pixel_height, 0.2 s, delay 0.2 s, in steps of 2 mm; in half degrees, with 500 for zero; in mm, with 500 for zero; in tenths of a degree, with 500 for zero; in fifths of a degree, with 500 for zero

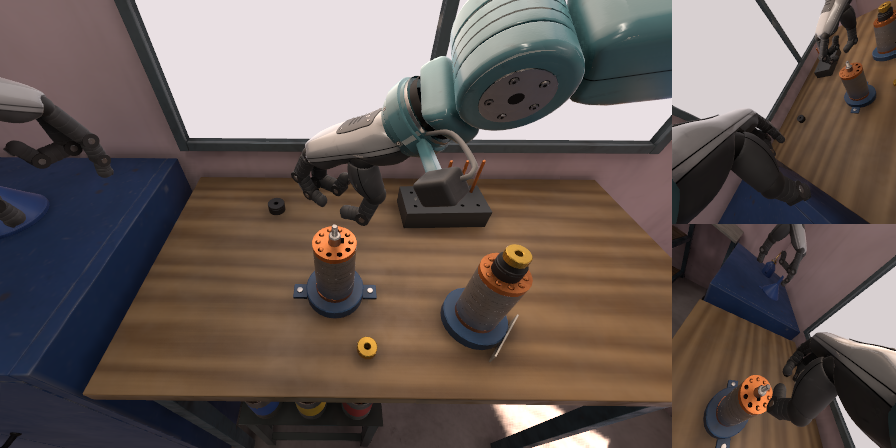R -2 245 257, -8 100 5, -85 -9 52, 9, tips 17 30 106, 18 64 107, 6 43 71. L -283 190 235, 0 100 0, -52 0 -86, 48, tips 15 -3 124, 15 -90 125, 6 -44 74. Base. Head 1 46. Camera 1267, 0 72 69, 100 0 0

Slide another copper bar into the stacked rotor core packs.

R391181504500562499501t500500500i500500500m500500502 L059187539500500500501t500501500i500500500m500500499 B500500500
